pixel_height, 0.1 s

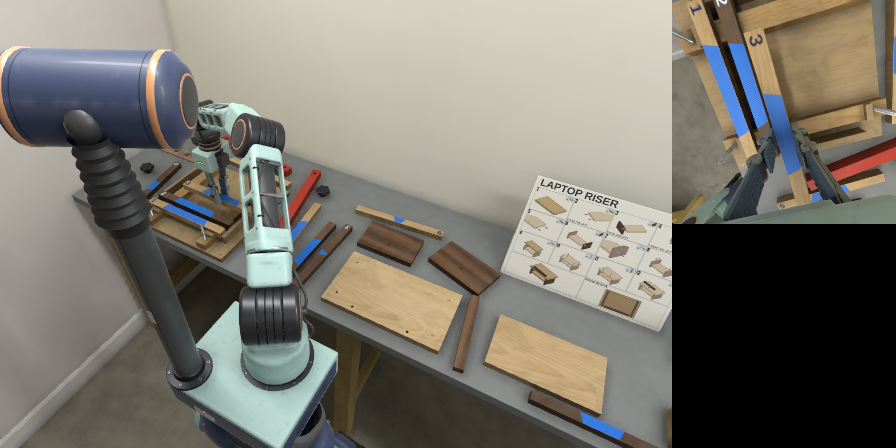R -346 875 1059, 0 100 0, 49 0 87, 25. Base. Camera 991, 1 68 73, 100 -2 0

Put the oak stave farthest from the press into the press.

R220194116500500500490 B500530500
